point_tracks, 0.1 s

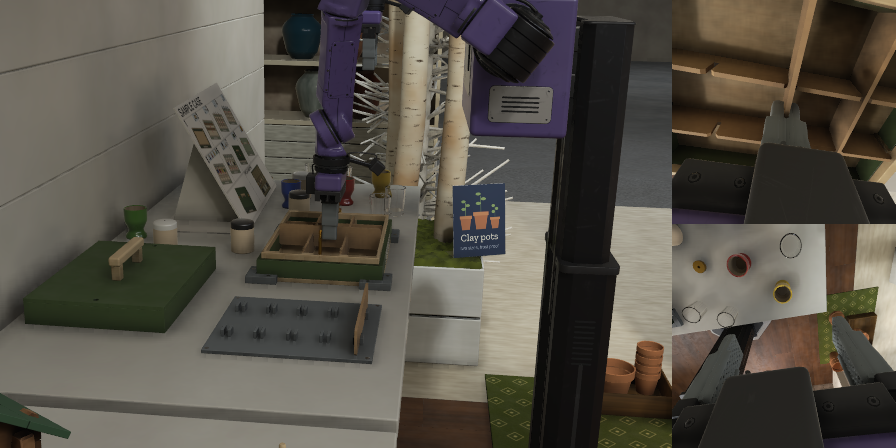R 81 -387 2099, -2 96 28, 10 -28 96, 94. L -12 16 1694, -2 96 28, 12 -28 95, 3. Base. Camera 533, 2 -96 -28
0: (370.1, 10.5, 2.066)
1: (367.3, 64.2, 2.045)
2: (370.1, 59.5, 2.154)
10: (330.1, 170.9, 1.660)
11: (329.6, 229.6, 1.705)
12: (328.1, 233.0, 1.683)
base: (0.000, 0.000, 0.000)

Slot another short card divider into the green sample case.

10: (330.0, 176.0, 1.663)
11: (329.4, 234.8, 1.707)
12: (328.1, 237.8, 1.688)
